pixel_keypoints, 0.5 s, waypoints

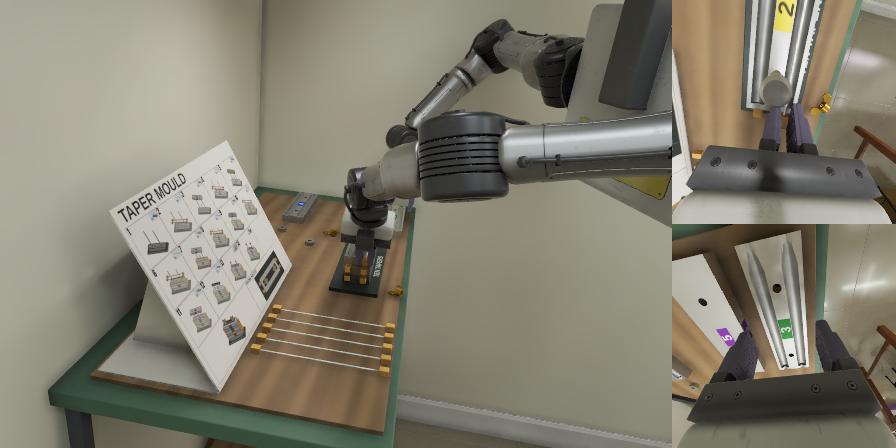R 159 -55 1415, -8 92 38, 98 14 -12, 72. L 60 62 1046, -2 74 67, 98 14 -13, 11. Base. Camera 542, 8 -92 -38

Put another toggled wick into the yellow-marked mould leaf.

R563405500 L533471495540543495519538496
